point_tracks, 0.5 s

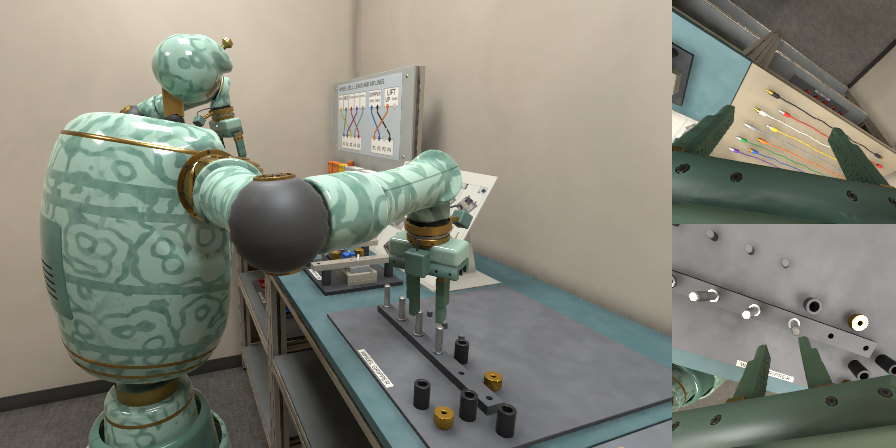R 145 137 672, 6 95 31, 79 14 -60, 34. L -305 -190 1260, 16 92 36, -65 -18 74, 110. Base. Camera 388, 0 -97 -24
0: (426.9, 238.5, 0.635)
1: (411.2, 304.8, 0.688)
2: (442.6, 313.9, 0.656)
10: (222.5, 118.4, 1.217)
11: (222.6, 157.7, 1.308)
12: (243.4, 160.6, 1.212)
base: (0.000, 0.000, 0.000)

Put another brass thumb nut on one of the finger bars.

0: (447.5, 272.5, 0.521)
1: (421.5, 353.7, 0.563)
2: (463.3, 364.2, 0.539)
10: (222.4, 118.4, 1.217)
11: (222.6, 157.6, 1.308)
12: (243.4, 160.6, 1.212)
